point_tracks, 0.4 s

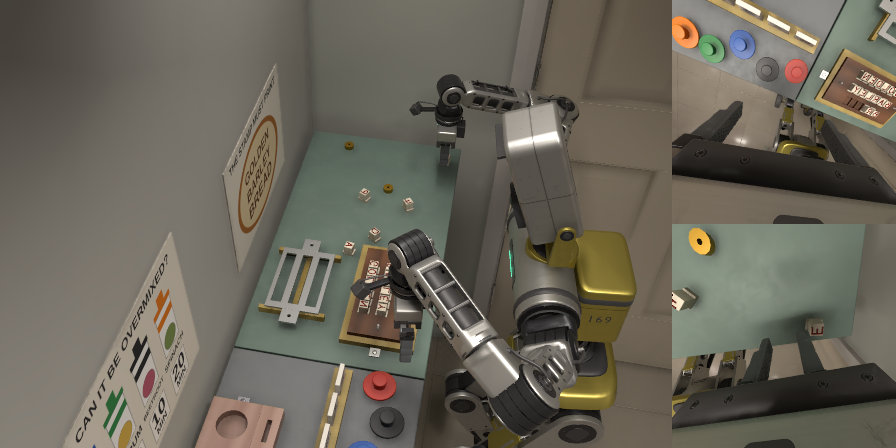R 282 -175 2011, 2 71 70, 14 -70 70, 35. L 125 191 1405, 2 70 71, 4 -71 70, 110. Base. Camera 1382, -2 -70 -71
0: (446.9, 118.8, 1.927)
1: (442.6, 162.6, 1.992)
2: (443.5, 149.2, 2.031)
10: (406.9, 285.6, 1.320)
11: (402.7, 300.1, 1.451)
12: (404.6, 357.7, 1.360)
base: (0.000, 0.000, 0.000)

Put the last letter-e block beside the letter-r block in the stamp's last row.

0: (449.9, 111.9, 1.969)
1: (443.8, 154.5, 2.037)
2: (448.1, 141.8, 2.073)
10: (406.8, 286.0, 1.320)
11: (402.6, 300.4, 1.451)
12: (404.4, 358.0, 1.360)
base: (0.000, 0.000, -0.001)
